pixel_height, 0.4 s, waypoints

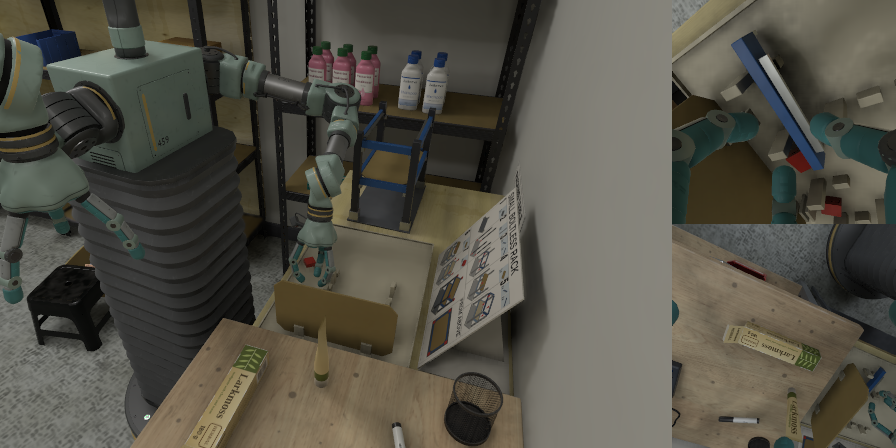R -344 363 444, 0 100 0, 39 0 92, 142, tips 0 -82 147, 71 41 147, -71 41 147. L -37 690 777, -9 96 -28, 29 29 91, 41, tips 0 29 147, 24 -14 147, -24 -14 147. Base. Camera 781, 2 57 82, 100 -3 0

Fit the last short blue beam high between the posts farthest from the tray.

R072253418t500500500m500500500 L310296039500500500501t500500500i500500500m500500500 B500500500
